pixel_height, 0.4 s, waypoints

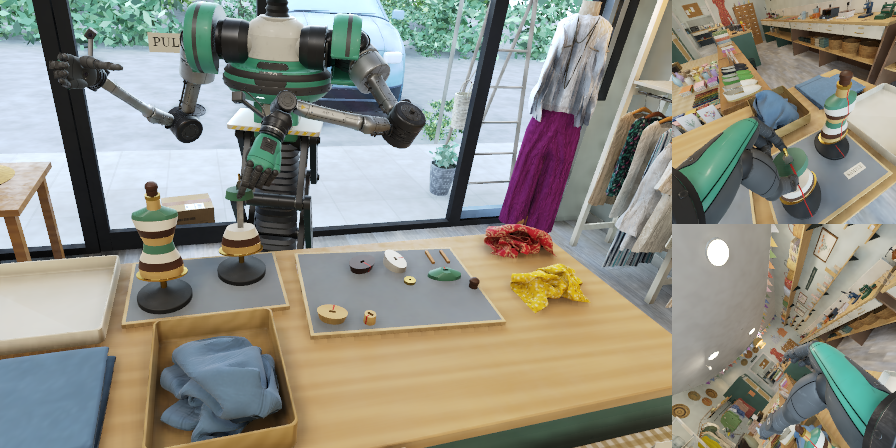R -529 221 1078, 79 -17 -58, -61 -22 -76, 96, tips 15 -12 123, 21 106 124, 4 106 125, -13 107 122, -28 104 102. L -185 455 972, -42 91 -6, -13 0 99, 23, tips 14 -19 124, 15 -69 125, 6 -45 62, -11 -42 56, -22 -41 51. Base. Camera 697, 3 48 88, 100 -7 0

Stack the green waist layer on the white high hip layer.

R091063476 L241215174500500500485t501482496i502517495m500500500r500500500l500500500 B500500500
